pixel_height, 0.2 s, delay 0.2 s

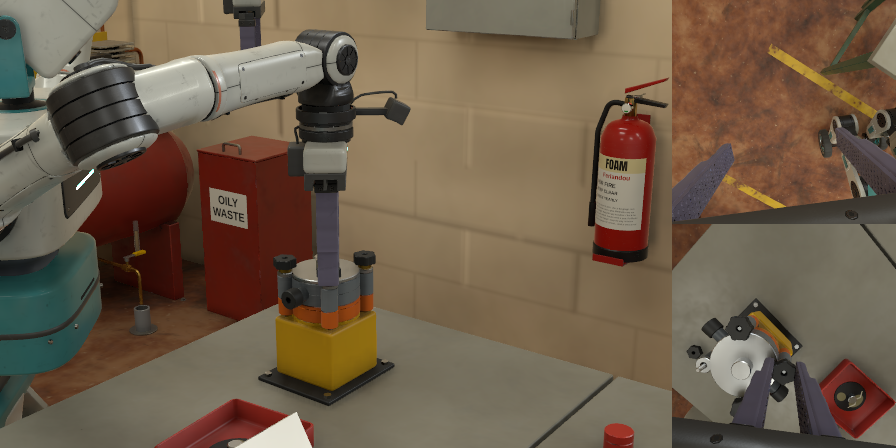R -15 409 1117, 0 100 0, -2 0 -100, 26. L -154 277 1742, 0 100 0, 1 0 -100, 128. Camera 572, 0 30 95, 100 2 0

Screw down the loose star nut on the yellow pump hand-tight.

R328270162500607500474 L252081296
